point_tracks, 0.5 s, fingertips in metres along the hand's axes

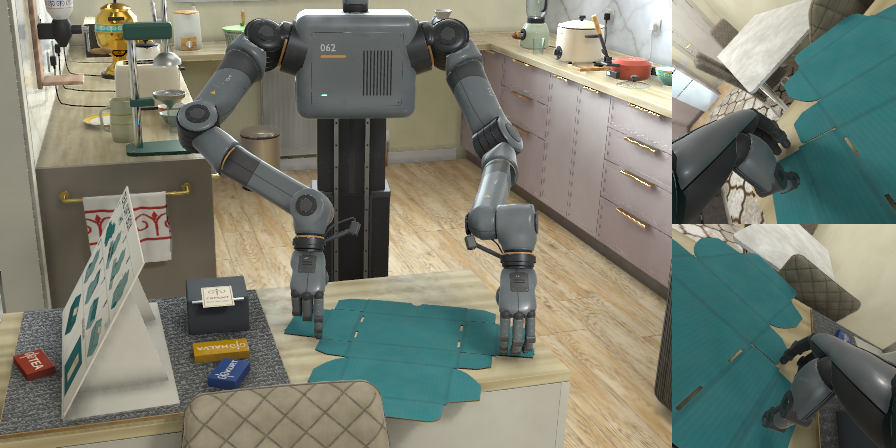R -40 188 1755, 2 87 49, -10 49 -87, 49, tips 17 2 124, 28 90 125, 6 44 75, -13 40 67. L 325 218 1673, 1 88 48, 6 -48 87, 37, tips 17 -20 124, 26 -73 125, 6 -73 125, -15 -73 121. Base. Camera 1686, 0 -94 -34
0: (312.8, 266.4, 1.696)
1: (316.8, 307.5, 1.785)
2: (312.5, 327.6, 1.725)
3 thumb: (0.017, 0.002, 0.124)
4 index: (0.028, 0.090, 0.125)
5 middle: (0.006, 0.044, 0.075)
6 ring: (-0.013, 0.040, 0.067)
10: (511.2, 284.4, 1.615)
11: (504.3, 328.7, 1.698)
12: (507.7, 346.6, 1.648)
13 thumb: (0.017, -0.020, 0.124)
14 index: (0.026, -0.073, 0.125)
15 middle: (0.006, -0.073, 0.125)
16 ring: (-0.015, -0.073, 0.121)
base: (0.000, 0.000, 0.000)

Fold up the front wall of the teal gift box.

0: (312.8, 272.3, 1.702)
1: (316.8, 313.1, 1.790)
2: (312.5, 333.3, 1.730)
3 thumb: (0.017, 0.003, 0.124)
4 index: (0.027, 0.090, 0.125)
10: (510.3, 290.7, 1.620)
11: (503.7, 334.8, 1.703)
12: (507.0, 352.7, 1.653)
15 middle: (0.006, -0.074, 0.124)
16 ring: (-0.015, -0.074, 0.121)
